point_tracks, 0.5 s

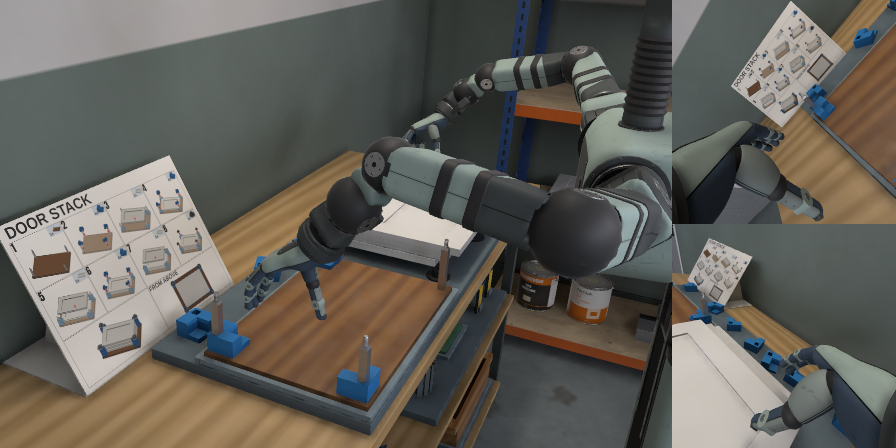R 210 -170 1715, -12 99 -10, -98 -11 16, 67, tips 13 0 105, 20 79 106, 5 79 105, -9 33 56. L -66 114 963, -3 91 41, 92 18 -35, 81, tips 13 10 103, 18 -89 104, 3 -89 105, -11 -90 102. Base. Camera 716, 3 -91 -41
0: (424.3, 108.3, 1.727)
1: (436.3, 156.5, 1.708)
2: (401.6, 153.4, 1.722)
3: (0.013, 0.000, 0.105)
4: (0.020, 0.079, 0.106)
5: (0.005, 0.079, 0.105)
6: (-0.009, 0.033, 0.056)
10: (287.7, 226.3, 0.915)
11: (320.4, 312.5, 0.946)
12: (256.4, 296.3, 0.981)
13: (0.013, 0.010, 0.103)
14: (0.018, -0.089, 0.104)
15: (0.003, -0.089, 0.105)
16: (-0.011, -0.090, 0.102)
base: (0.000, 0.000, 0.000)

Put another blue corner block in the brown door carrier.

0: (424.2, 108.4, 1.727)
1: (436.2, 156.6, 1.709)
2: (401.7, 153.4, 1.723)
6: (-0.008, 0.033, 0.057)
10: (287.9, 226.0, 0.915)
11: (320.5, 312.0, 0.946)
12: (256.6, 295.8, 0.982)
base: (-0.011, -0.026, -0.168)
